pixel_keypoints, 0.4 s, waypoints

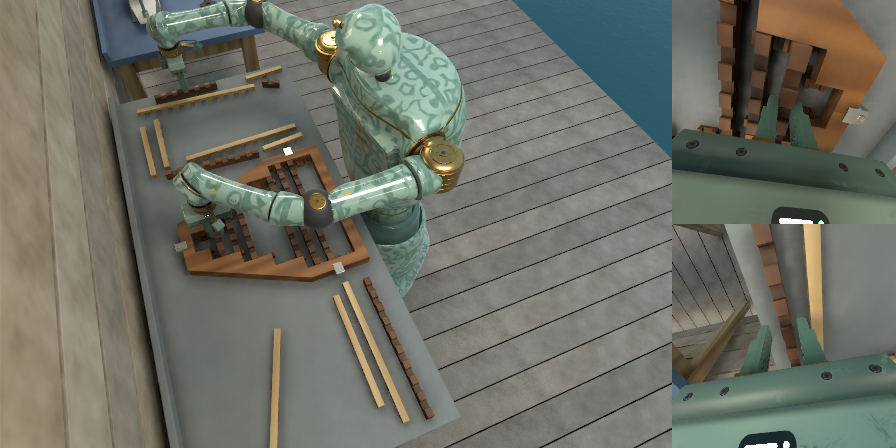R -518 -479 1479, -1 52 86, 37 80 -48, 32. L -324 18 1179, 1 55 84, -93 31 -19, 15. Base. Camera 1080, 1 -52 -86

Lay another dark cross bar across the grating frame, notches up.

R336245502 L368471502377512503383508500 B500500500
